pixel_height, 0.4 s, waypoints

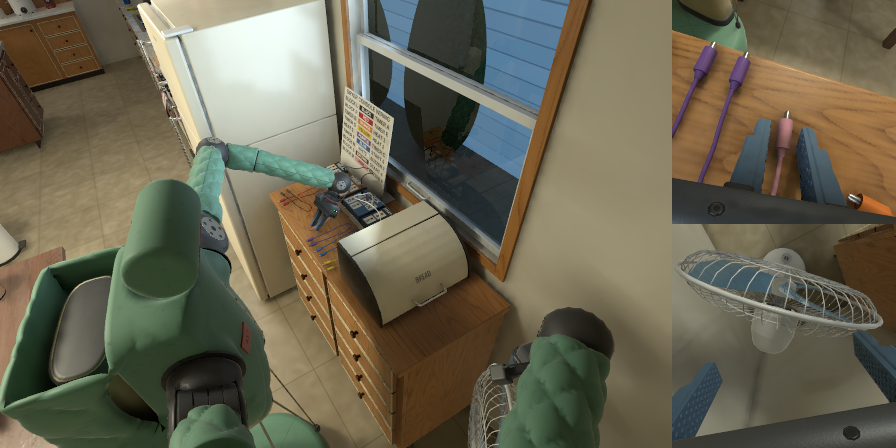R 271 713 281, 0 100 0, -29 0 96, 110. L -190 1126 1204, -56 74 -37, -55 0 84, 23. Base. Camera 1142, -6 68 73, 100 9 0

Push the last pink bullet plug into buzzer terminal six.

R534405429 L314225015500500500477 B500500500
